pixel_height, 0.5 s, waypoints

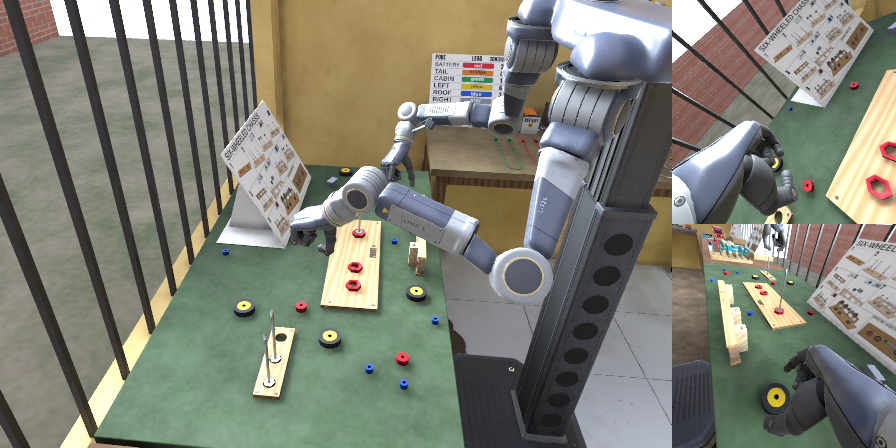R 222 741 1400, 25 91 -34, -77 -3 -63, 47, tips 15 4 125, 15 89 125, 6 44 74, -10 40 66, -22 39 60. L -40 623 881, -7 100 5, 82 9 -57, 12, tips 17 -28 106, 17 -66 108, 7 -44 74, -10 -40 66, -21 -39 59. Base. Camera 776, 1 53 85, 100 -1 0

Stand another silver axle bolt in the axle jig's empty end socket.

R402185036500500500499t500500500i500500500m500500500r500500500l500500500 L268304150500530500501t500500500i500500500m500500500r500500500l500500500 B500500500
